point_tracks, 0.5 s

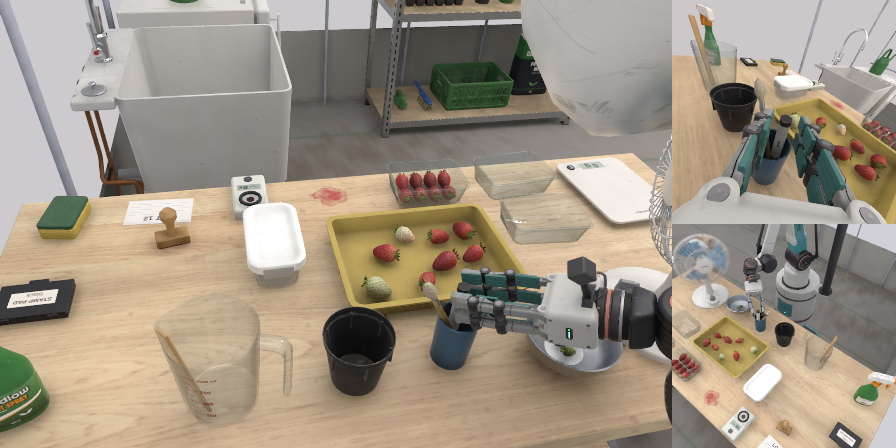R 191 101 717, -85 -5 52, 46 -55 69, 38. Camera 655, 4 -77 -64
0: (565.5, 307.8, 0.654)
1: (466.2, 309.7, 0.697)
2: (477.7, 282.6, 0.737)

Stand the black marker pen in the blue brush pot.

0: (638.6, 294.3, 0.594)
1: (525.0, 297.2, 0.637)
2: (534.0, 268.5, 0.677)
